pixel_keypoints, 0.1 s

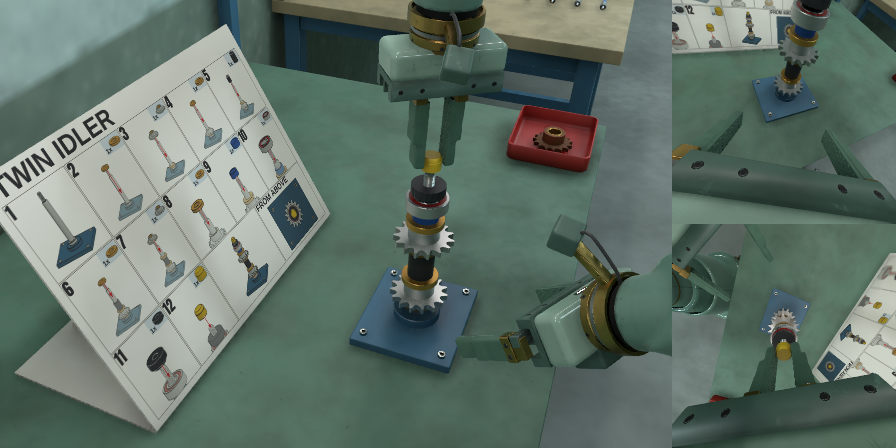R 99 -72 728, -1 80 59, -97 13 -19, 21. L 177 98 722, -47 16 87, 80 -36 49, 110. Base. Camera 610, 0 -80 -60

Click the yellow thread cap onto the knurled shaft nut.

R605231504604395501585398507 L766634500715602502626686498 B500500500
